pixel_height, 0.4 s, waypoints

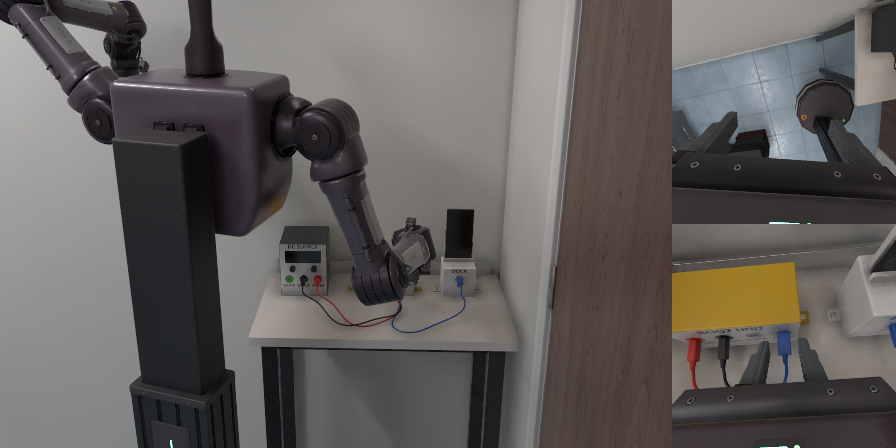R 171 812 1737, 4 77 64, 100 -1 -6, 34. L -513 421 1790, 0 100 0, 94 0 -35, 110. Base. Camera 874, -1 35 94, 100 1 0

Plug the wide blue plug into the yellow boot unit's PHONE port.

R407271093500500500500 L131129452500500500500 B500500500
